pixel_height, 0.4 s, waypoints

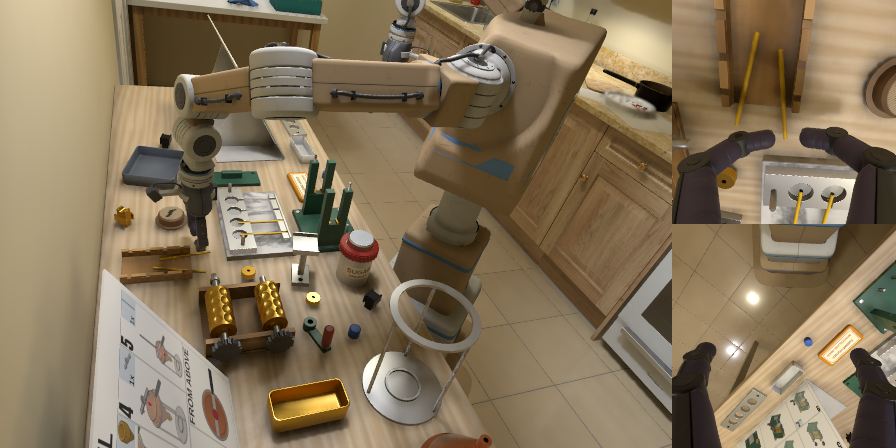R 203 426 1118, 0 100 0, -53 0 -85, 126, tips 0 -74 146, 0 74 147. L -171 632 722, 0 100 0, -42 0 91, 20, tips 0 22 130, 0 -15 130. Base. Camera 671, 11 59 80, 98 -18 0

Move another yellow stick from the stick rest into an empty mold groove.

R385099245500500500500 L196242037500499500495t500496500i500502500 B500500500
